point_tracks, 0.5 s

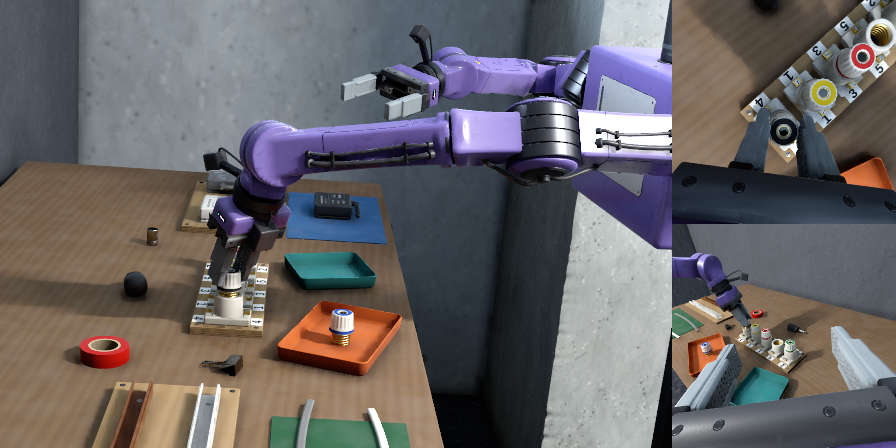R 55 -206 1869, -73 30 -61, -68 -38 63, 94. L -147 65 1548, -33 75 58, 77 -14 62, 30. Camera 1412, 7 -95 -29
0: (417.5, 83.3, 1.943)
1: (392.6, 110.4, 1.833)
2: (344.8, 89.2, 1.905)
10: (253.7, 204.5, 1.479)
11: (243.4, 267.2, 1.564)
12: (213.2, 273.1, 1.533)

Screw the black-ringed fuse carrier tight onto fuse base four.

0: (417.7, 83.3, 1.942)
1: (392.9, 110.4, 1.833)
2: (345.0, 89.1, 1.904)
10: (264.1, 204.0, 1.492)
11: (242.0, 265.6, 1.575)
12: (214.5, 277.5, 1.521)
